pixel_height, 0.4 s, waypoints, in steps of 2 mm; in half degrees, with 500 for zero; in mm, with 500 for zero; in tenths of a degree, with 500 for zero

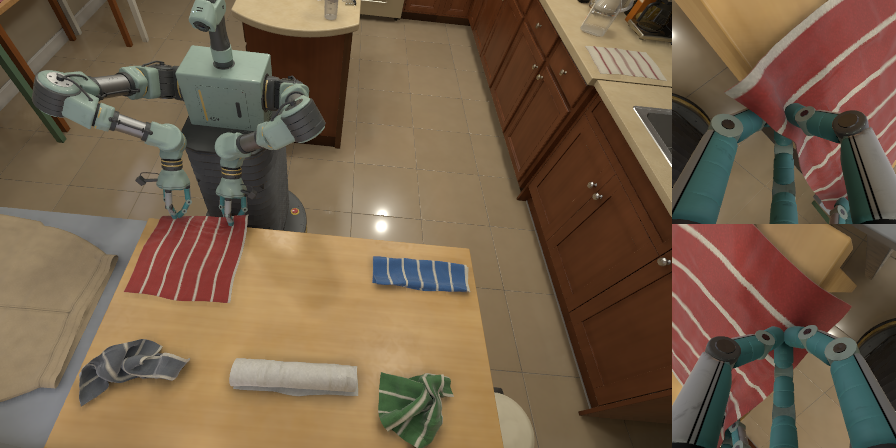R -449 964 695, -4 85 -53, 6 53 85, 1, tips 0 -8 147, 7 4 147, -7 4 147. L -269 972 680, -4 85 -53, -6 -53 -85, 0, tips 0 9 145, 4 -3 144, -6 -4 144. Base. Camera 1848, 6 82 58, 100 -7 0

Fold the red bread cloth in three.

R175208447500500500528t500484500i514508499m487508500 L231220438500500500522t500479486i475515478m525515478 B500500500
